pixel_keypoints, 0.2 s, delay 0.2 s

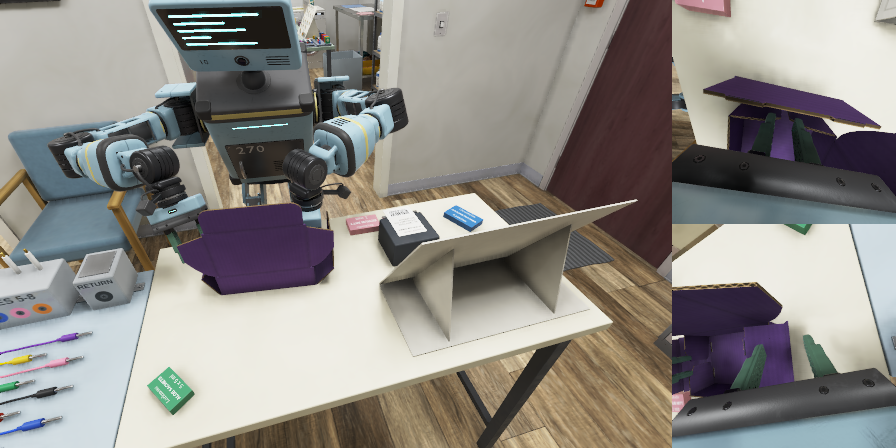R -313 65 752, 32 91 25, -94 34 -2, 53. L -58 50 817, 3 78 62, 12 61 -78, 24. Base. Camera 618, -2 -78 -62

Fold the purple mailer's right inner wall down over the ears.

R363482549394548515369562510 L473475506477545503476523509 B500500500
